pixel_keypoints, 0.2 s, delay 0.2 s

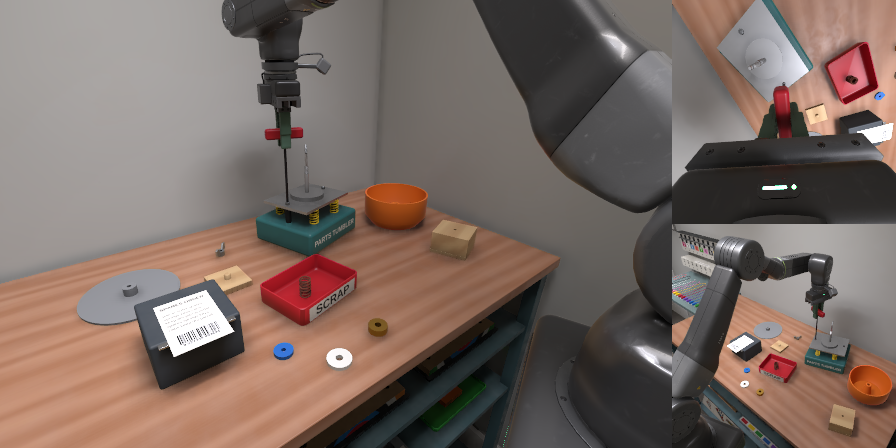R -108 -173 751, 0 91 42, 37 39 -84, 16. Base. Camera 402, 0 -91 -42

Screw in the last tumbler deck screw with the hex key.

R444279498448370490447373505 B500500500
